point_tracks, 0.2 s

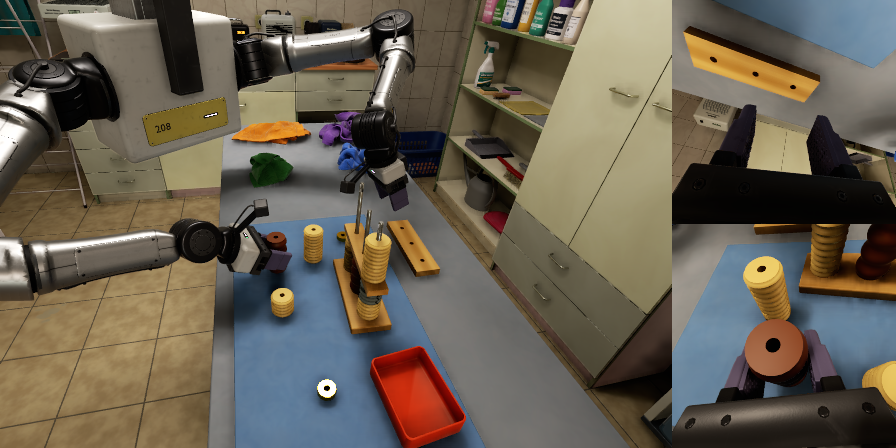R -119 60 746, 73 19 66, 49 52 -69, 41. L 132 -63 842, 32 73 60, -37 -49 79, 54. Camera 553, 5 -81 -58
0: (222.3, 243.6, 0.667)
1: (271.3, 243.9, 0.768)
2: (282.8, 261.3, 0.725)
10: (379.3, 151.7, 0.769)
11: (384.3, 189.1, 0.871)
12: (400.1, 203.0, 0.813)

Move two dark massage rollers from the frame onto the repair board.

0: (223.9, 250.1, 0.677)
1: (273.0, 251.1, 0.773)
2: (282.5, 265.8, 0.738)
10: (373.5, 149.2, 0.771)
11: (383.9, 187.6, 0.867)
12: (394.6, 201.9, 0.806)
